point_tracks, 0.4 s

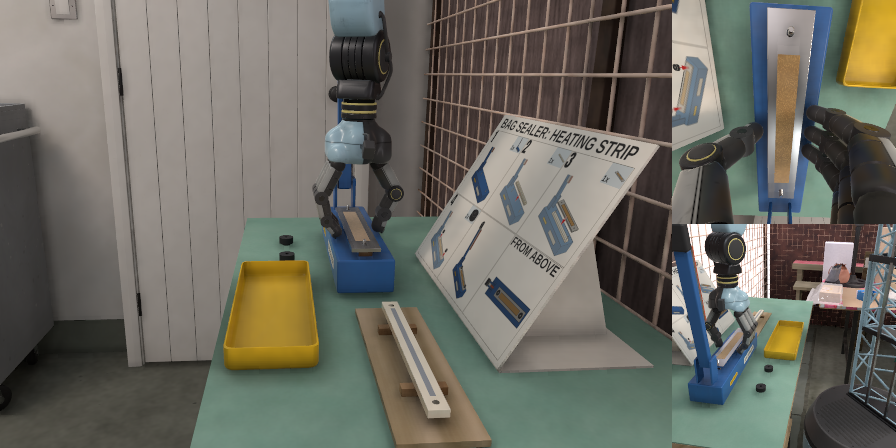R 35 -6 975, -2 96 26, -100 1 -9, 55, tips 0 -41 176, 30 38 178, 0 38 178, -30 38 178. Camera 1094, 2 -96 -27
0: (356.8, 151.5, 0.944)
1: (375.9, 219.2, 0.979)
2: (333.6, 219.5, 0.972)
3: (0.000, -0.041, 0.176)
4: (0.030, 0.038, 0.178)
5: (0.000, 0.038, 0.178)
6: (-0.030, 0.038, 0.178)

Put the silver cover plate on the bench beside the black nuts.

0: (356.9, 152.0, 0.944)
1: (370.4, 219.6, 0.978)
2: (339.7, 219.9, 0.973)
3: (0.000, -0.023, 0.173)
4: (0.030, 0.027, 0.177)
5: (0.000, 0.027, 0.177)
6: (-0.030, 0.028, 0.177)
